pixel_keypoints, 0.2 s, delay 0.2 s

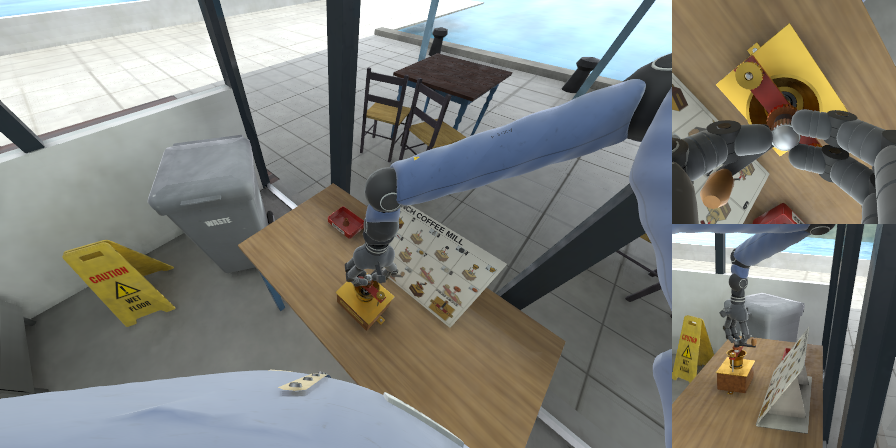R 102 171 754, 0 64 77, -100 5 -5, 13, tips 0 -21 159, 15 15 161, -15 15 160. Camera 896, 0 -64 -77

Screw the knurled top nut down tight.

R537551499535582495529578505t500513494i500490494m500491496
